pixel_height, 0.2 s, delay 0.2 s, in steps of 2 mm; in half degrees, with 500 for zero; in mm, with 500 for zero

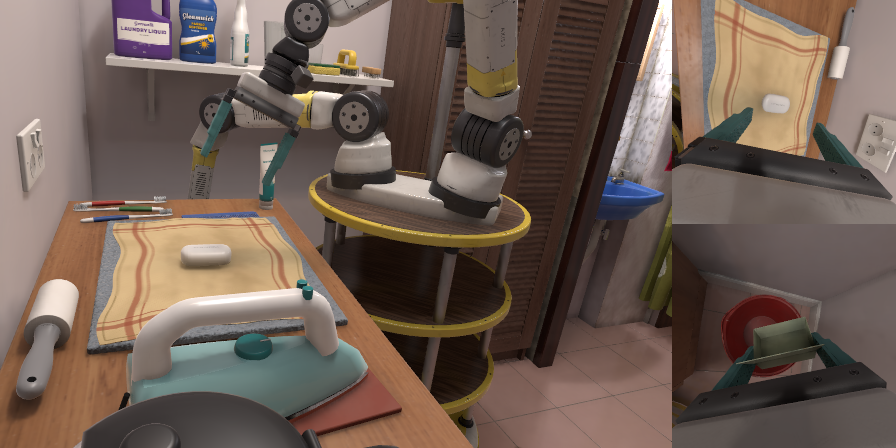R -474 776 1458, -35 93 8, -65 -31 70, 91. L -149 205 828, -36 91 -21, -88 -41 -24, 104. Camera 1250, 3 34 94, 100 -10 0

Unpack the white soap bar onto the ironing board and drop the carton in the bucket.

R169297205486500486499 L237163522
